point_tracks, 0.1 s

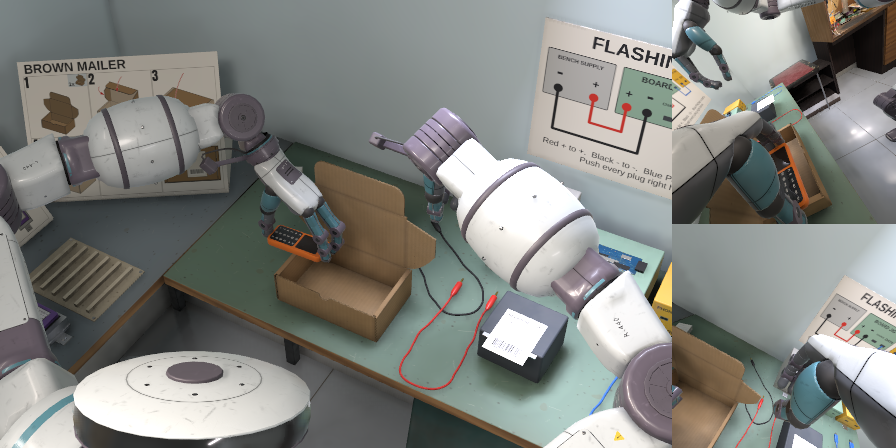R 176 -32 1499, -5 69 72, 51 -60 61, 20, tips 21 38 153, 30 78 154, 6 78 154. L -70 28 1654, 4 74 67, -87 -30 38, 107, tips 21 6 153, 30 -121 155, 6 -122 154. Base. Camera 1306, -4 -72 -69
0: (452.5, 149.0, 1.413)
1: (436.5, 210.8, 1.487)
2: (447.1, 196.5, 1.512)
3: (0.021, 0.038, 0.153)
4: (0.030, 0.078, 0.154)
5: (0.006, 0.078, 0.154)
10: (292.1, 187.6, 1.574)
11: (267.0, 228.0, 1.678)
12: (326.9, 249.4, 1.630)
13: (0.021, 0.006, 0.153)
14: (0.030, -0.121, 0.155)
15: (0.006, -0.122, 0.154)
base: (0.000, 0.000, 0.000)

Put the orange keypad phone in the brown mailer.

0: (452.3, 149.1, 1.413)
1: (436.3, 210.7, 1.487)
2: (446.8, 196.6, 1.512)
3: (0.022, 0.038, 0.153)
10: (314.4, 209.8, 1.582)
11: (292.3, 249.3, 1.684)
12: (344.3, 269.8, 1.639)
13: (0.022, -0.014, 0.155)
14: (0.030, -0.109, 0.156)
15: (0.006, -0.115, 0.155)
